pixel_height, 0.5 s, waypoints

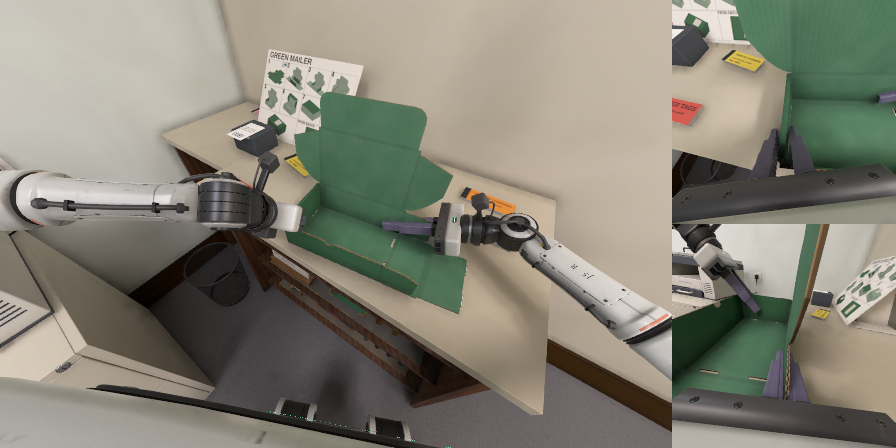R 134 425 389, -86 33 39, 42 2 91, 4. L -99 404 384, 19 76 62, 96 -2 -27, 20. Base. Camera 448, 0 74 67, 100 0 0

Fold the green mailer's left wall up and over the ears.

R386226020499495499496 L300223027504513502480 B500500500
